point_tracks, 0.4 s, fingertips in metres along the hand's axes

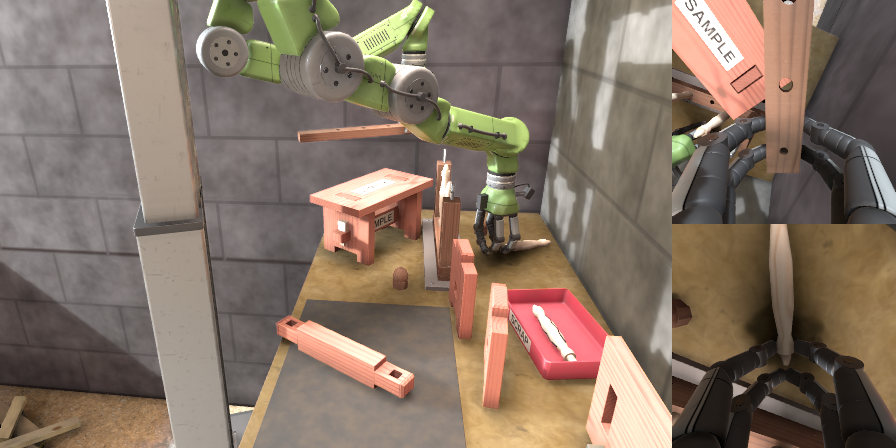R 361 53 1167, 2 92 38, 36 35 -86, 14, tips 18 -13 146, 18 17 146, -18 7 146, -18 -4 146. L 193 -249 1299, 2 92 39, -21 -38 90, 31, tips 18 23 146, 18 -23 146, -18 -23 146, -18 23 146. Base. Camera 534, -2 -92 -39
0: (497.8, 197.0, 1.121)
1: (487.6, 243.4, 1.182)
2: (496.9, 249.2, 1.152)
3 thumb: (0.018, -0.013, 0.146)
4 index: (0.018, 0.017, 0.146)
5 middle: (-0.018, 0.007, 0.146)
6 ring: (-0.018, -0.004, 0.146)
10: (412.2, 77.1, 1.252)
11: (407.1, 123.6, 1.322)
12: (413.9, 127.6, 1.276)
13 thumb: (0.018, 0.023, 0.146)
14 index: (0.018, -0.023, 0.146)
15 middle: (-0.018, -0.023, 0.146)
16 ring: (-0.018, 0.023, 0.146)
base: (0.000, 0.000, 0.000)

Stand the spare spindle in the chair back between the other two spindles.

0: (502.8, 169.9, 1.099)
1: (494.0, 219.6, 1.154)
2: (499.7, 222.8, 1.136)
3 thumb: (0.018, -0.011, 0.145)
4 index: (0.018, 0.012, 0.145)
5 middle: (-0.018, 0.003, 0.145)
6 ring: (-0.018, 0.000, 0.144)
10: (412.3, 77.0, 1.252)
11: (407.8, 124.2, 1.314)
12: (412.7, 127.0, 1.282)
13 thumb: (0.018, -0.015, 0.124)
14 index: (0.018, 0.029, 0.109)
15 middle: (-0.019, 0.030, 0.107)
16 ring: (-0.019, -0.029, 0.108)
